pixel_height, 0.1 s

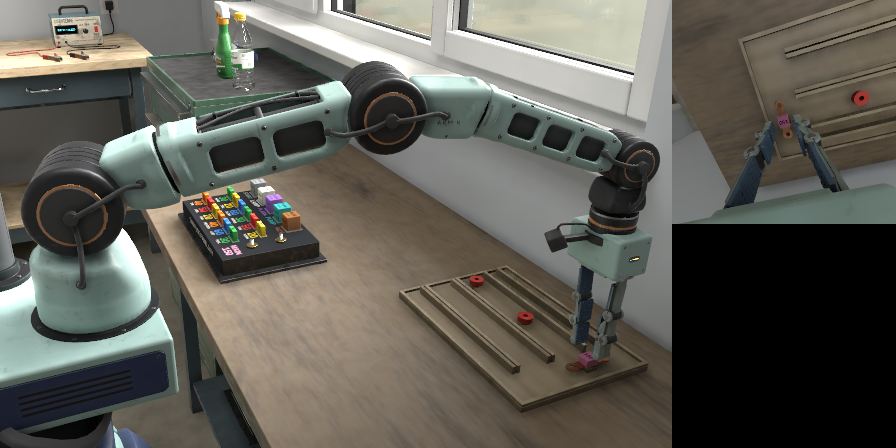R 383 581 874, 0 100 -1, -41 1 91, 33. Base. Camera 645, 0 41 91, 100 0 0

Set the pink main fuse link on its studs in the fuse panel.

R590342054500500500500 B500500500
